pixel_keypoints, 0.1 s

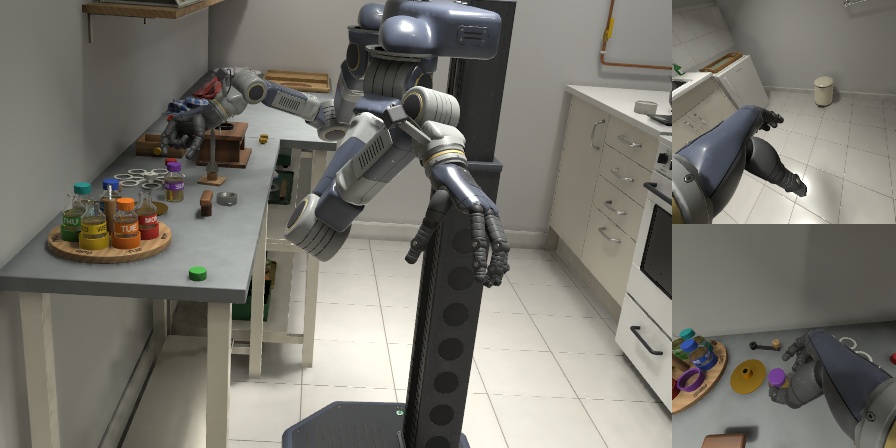R -367 -166 1676, -23 90 -37, -96 -15 24, 30, tips 15 16 124, 15 77 125, 7 44 74, -10 40 66, -21 39 59. L 146 54 953, -28 96 -3, -69 -18 70, 96, tips 15 12 123, 21 -106 124, 4 -106 125, -13 -107 122, -28 -104 102. Base. Camera 546, 7 -94 -34

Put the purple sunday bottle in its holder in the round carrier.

R357329500352397499330391500t500500500m500499500r500500500l500500500 L634429500576546500646574500 B500500500
